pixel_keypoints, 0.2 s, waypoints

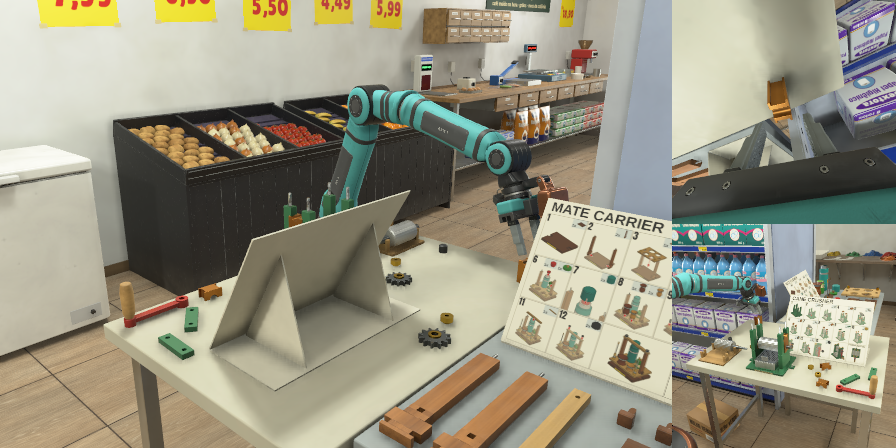R 465 57 1387, 22 97 -6, 85 -16 50, 52. Base. Camera 1401, 0 -95 -31

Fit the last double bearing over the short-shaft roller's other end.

R678480506 B500500500
